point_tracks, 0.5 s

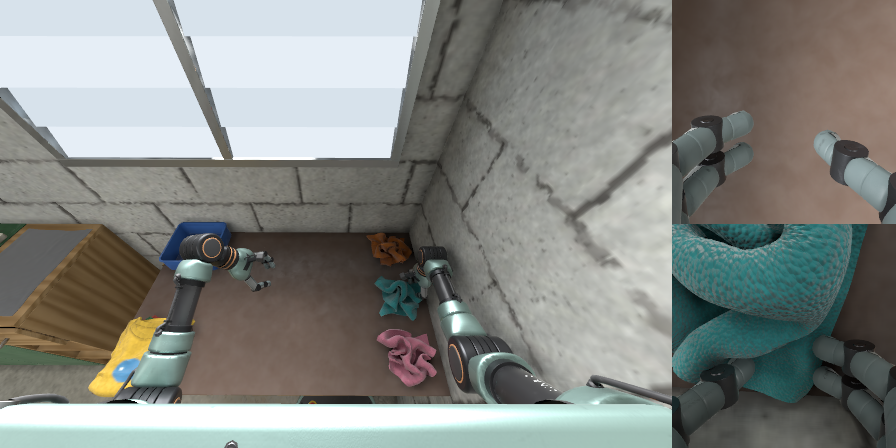R 315 250 882, 6 62 78, -14 -77 63, 38, tips 0 -28 146, 12 27 147, -12 27 147. L -219 161 717, 42 44 80, 4 87 -50, 40, tips 0 29 146, 12 -28 147, -12 -28 147. Base. Head 0 50. Camera 858, 0 -64 -77
0: (422.4, 272.6, 0.789)
1: (417.7, 293.5, 0.864)
2: (412.3, 279.6, 0.900)
3: (0.000, -0.028, 0.146)
4: (0.012, 0.027, 0.147)
5: (-0.012, 0.027, 0.147)
10: (238.1, 261.9, 0.622)
11: (265.7, 282.4, 0.703)
12: (267.8, 264.2, 0.732)
13: (0.000, 0.029, 0.146)
14: (0.012, -0.028, 0.147)
15: (-0.012, -0.028, 0.147)
base: (0.000, 0.000, 0.000)
head: (0.001, 0.874)

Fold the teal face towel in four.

0: (422.0, 273.3, 0.793)
1: (417.3, 294.0, 0.868)
2: (412.0, 280.1, 0.904)
10: (238.1, 261.8, 0.622)
11: (265.6, 282.4, 0.703)
12: (267.7, 264.2, 0.733)
head: (0.001, 0.872)
